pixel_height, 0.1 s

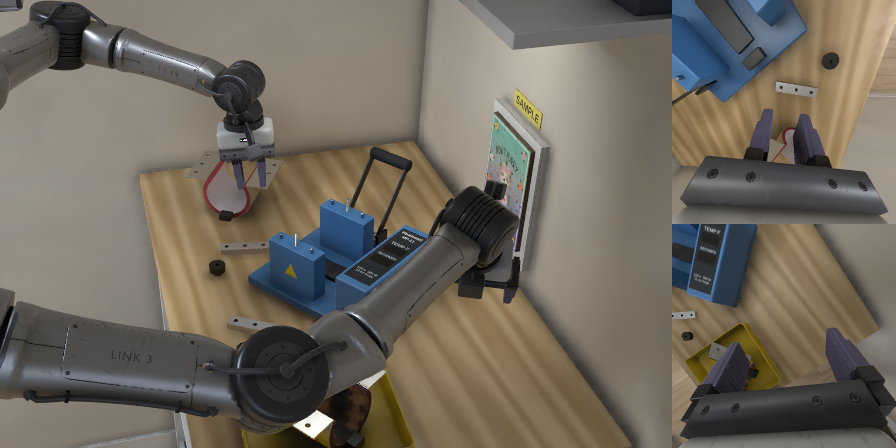R 199 768 1002, 8 88 47, 98 0 -17, 94. L -136 843 1398, 9 99 -7, -99 9 -7, 28. Camera 1003, 1 56 83, 100 -2 0

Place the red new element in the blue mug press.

R469282235 L244161159504512503500
